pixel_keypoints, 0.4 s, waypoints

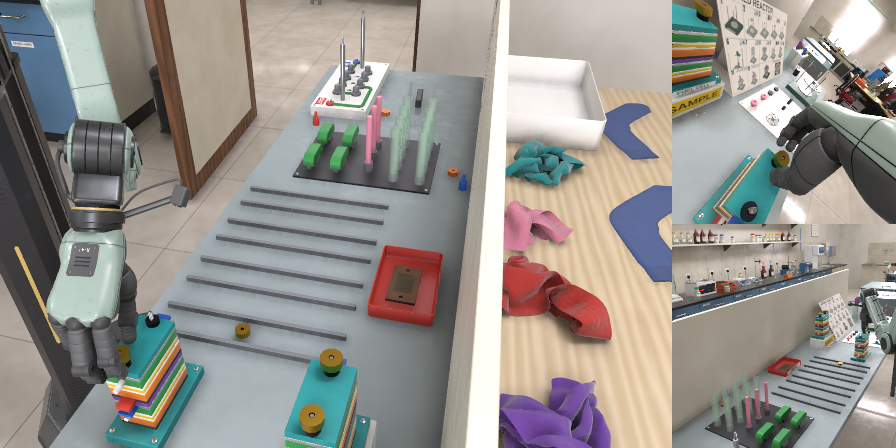R -284 166 727, 1 81 59, -9 59 -80, 39, tips 18 28 148, 31 85 150, 9 87 149, -13 50 73. Base. Camera 731, -1 -81 -59

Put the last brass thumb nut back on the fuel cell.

R259585500292663497276711502t500499500i500500500m499497500r500498506 B500500499
